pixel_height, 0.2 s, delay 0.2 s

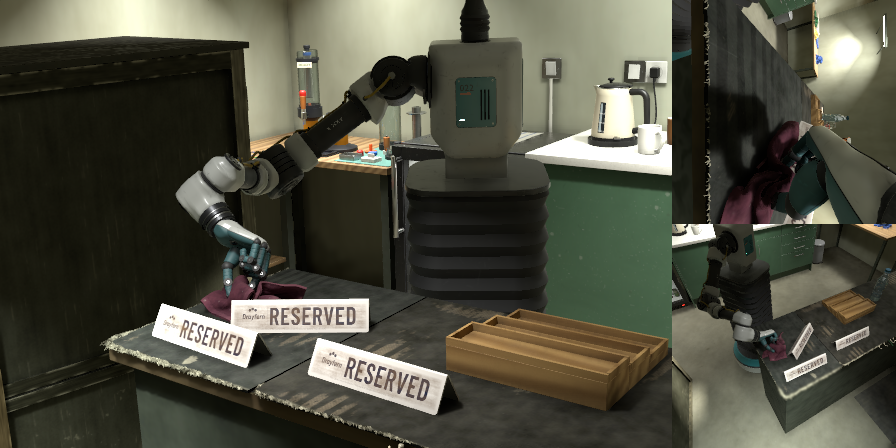R -189 571 1662, -5 76 -64, 100 1 -6, 17, tips 13 14 124, 18 48 125, 6 44 66, -10 40 59, -21 40 53. Base. Camera 600, -1 26 97, 100 5 0

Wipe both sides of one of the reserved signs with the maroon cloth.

R245261087500500500484t503521497i502482491m500501497r500502497l500501499 B500500500
